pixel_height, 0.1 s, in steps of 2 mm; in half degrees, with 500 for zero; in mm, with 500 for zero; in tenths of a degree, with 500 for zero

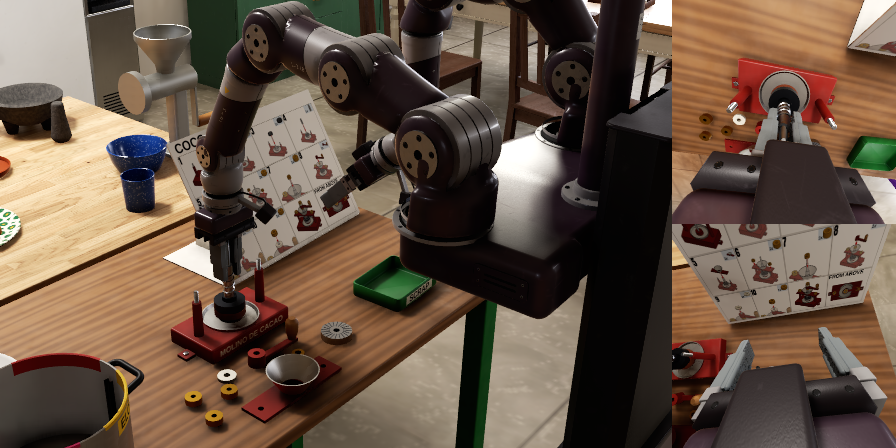R 20 746 1606, -57 70 42, 60 1 80, 94. L -187 799 1389, 0 100 0, 65 0 76, 20. Base. Camera 1786, 0 45 89, 100 0 0

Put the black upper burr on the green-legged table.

R344189520 L226266496500500500492 B500500500
